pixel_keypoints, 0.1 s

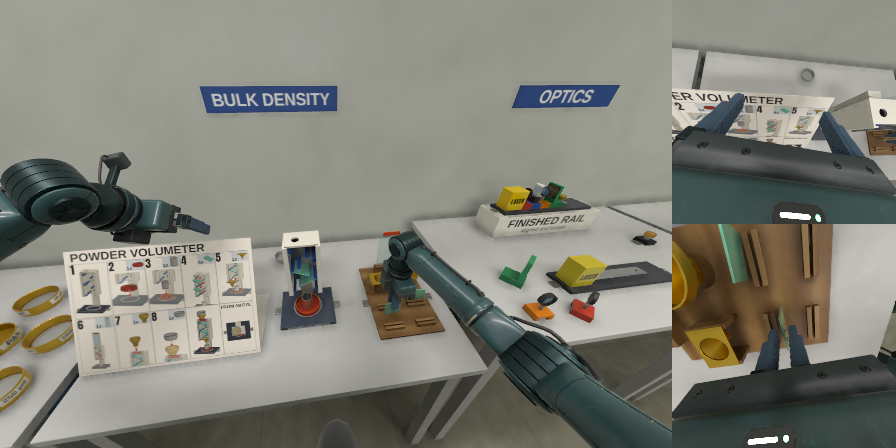R 168 228 656, 1 84 54, 20 53 -82, 14. L -334 9 470, 1 22 97, 100 3 -1, 106. Base. Camera 606, 0 -84 -54

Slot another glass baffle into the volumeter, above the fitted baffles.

R561575511552611510557626510 B500500500
